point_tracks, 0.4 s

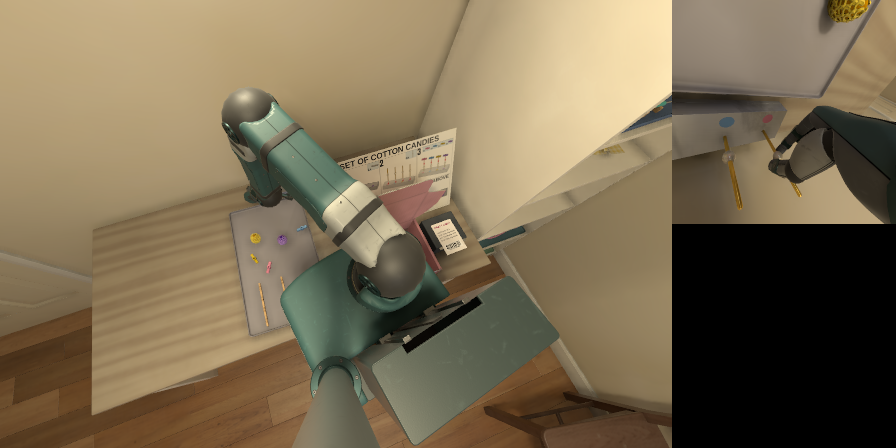R -297 -157 1014, -15 -69 71, -69 58 43, 4, tips 15 32 124, 16 58 125, 6 45 63. Base. Head -30 66. Camera 943, 0 -41 -91
0: (253.0, 201.2, 0.929)
1: (256.9, 178.5, 1.009)
2: (253.3, 182.7, 1.019)
3: (0.015, 0.032, 0.124)
4: (0.016, 0.058, 0.125)
5: (0.006, 0.045, 0.063)
base: (0.000, 0.000, 0.000)
head: (-0.515, 1.148)

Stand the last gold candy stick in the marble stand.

0: (254.0, 202.5, 0.937)
1: (257.5, 180.3, 1.018)
2: (254.5, 183.7, 1.026)
3: (0.016, 0.039, 0.122)
4: (0.017, 0.052, 0.123)
